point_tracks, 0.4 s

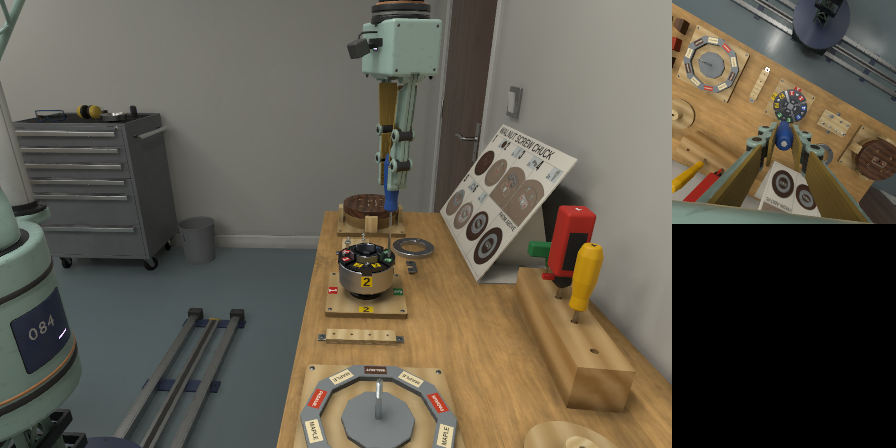R 99 -88 729, 0 93 38, -31 -36 88, 25. Camera 432, 0 -93 -38
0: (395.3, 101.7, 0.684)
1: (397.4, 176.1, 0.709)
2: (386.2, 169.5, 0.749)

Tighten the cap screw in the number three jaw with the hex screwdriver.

0: (395.1, 97.9, 0.682)
1: (396.8, 170.2, 0.722)
2: (386.5, 168.6, 0.732)
